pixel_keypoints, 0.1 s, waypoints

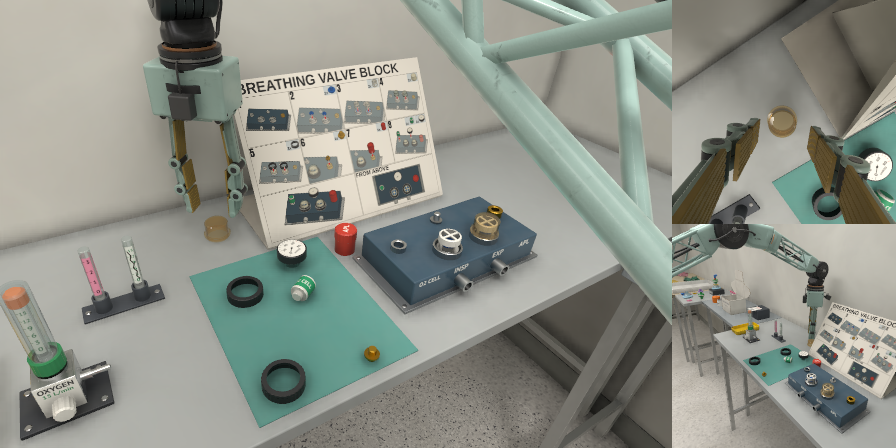R -219 -44 801, -2 83 56, 99 11 -13, 66. Base. Camera 512, 4 -82 -57

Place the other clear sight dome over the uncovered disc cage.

R368372506355460508400468509 B500501500
